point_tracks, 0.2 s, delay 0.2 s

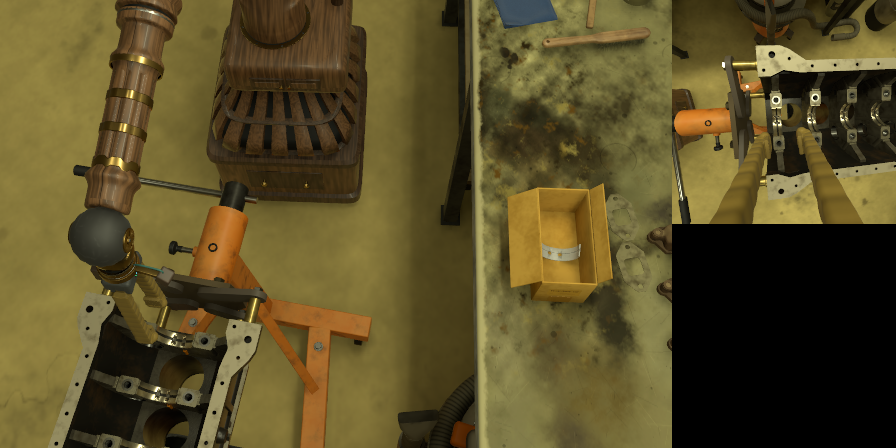R -362 181 1427, 2 51 86, -13 86 -50, 50. Camera 1508, -4 -41 -91
0: (133.4, 289.7, 1.324)
1: (154.0, 299.6, 1.445)
2: (144.7, 332.8, 1.410)

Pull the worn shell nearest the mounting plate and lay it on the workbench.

0: (138.6, 309.3, 1.373)
1: (160.8, 310.8, 1.496)
2: (150.6, 343.9, 1.468)
